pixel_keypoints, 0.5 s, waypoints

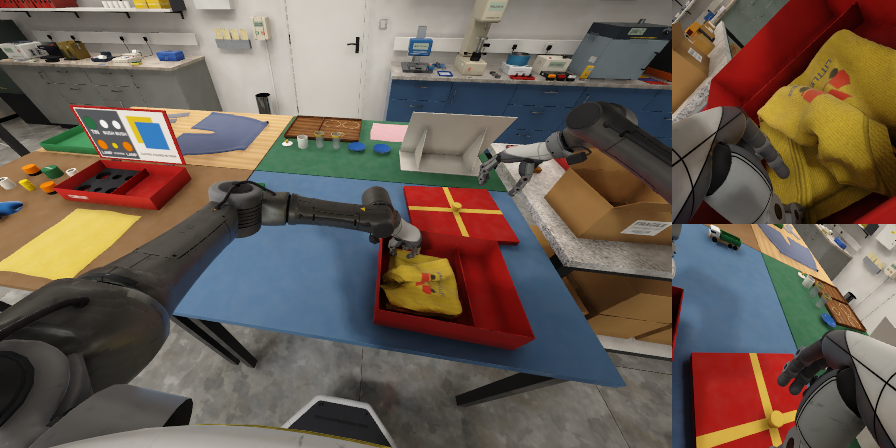R 482 -113 668, 0 69 72, -69 -52 51, 64, tips 12 11 134, 25 91 135, 6 91 135, -12 92 131. L 217 100 737, 2 62 78, -98 -13 13, 16, tips 15 -28 134, 16 -74 135, 7 -47 80, -11 -44 71. Base. Head 9 46. Camera 627, 0 -69 -72

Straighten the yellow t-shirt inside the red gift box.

R683386500676453497644432504t500500500i500500500m500500500r500501500 L573513502561544501568545503t502491498i501509498m500500496r500500496 B500500500 E500500
